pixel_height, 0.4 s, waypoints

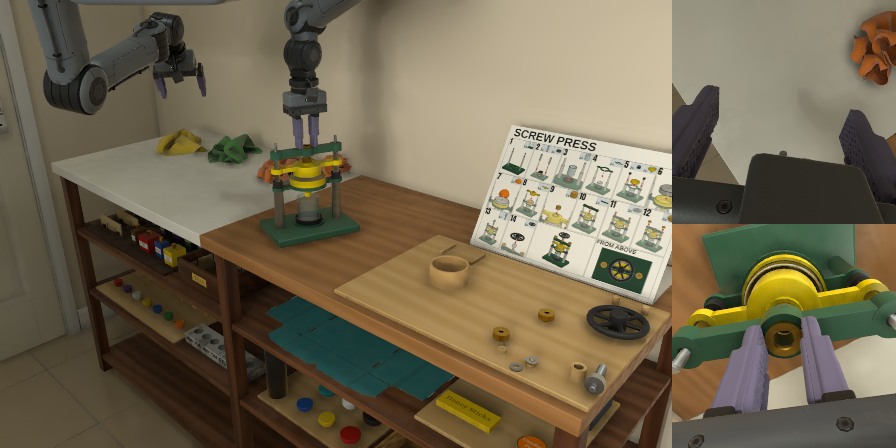R -79 415 1444, 0 100 0, -91 0 -42, 27. L -414 328 1654, -2 83 56, 100 -2 7, 94. Base. Camera 648, -1 40 92, 100 2 0

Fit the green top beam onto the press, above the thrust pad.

R305142230500501500513 L183090320499499499500 B500500500
